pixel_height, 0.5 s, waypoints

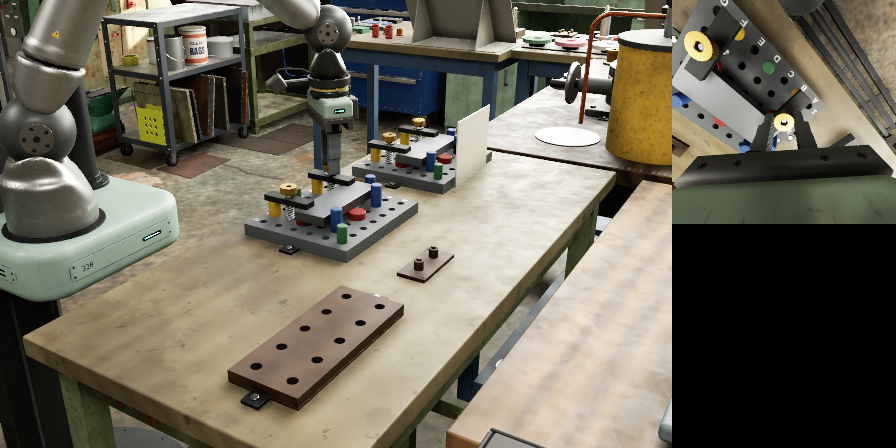R -16 406 1173, 0 100 0, -29 0 96, 26. Base. Camera 483, -1 40 91, 100 2 0

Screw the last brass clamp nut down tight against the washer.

R330163077500499500511 B500500500
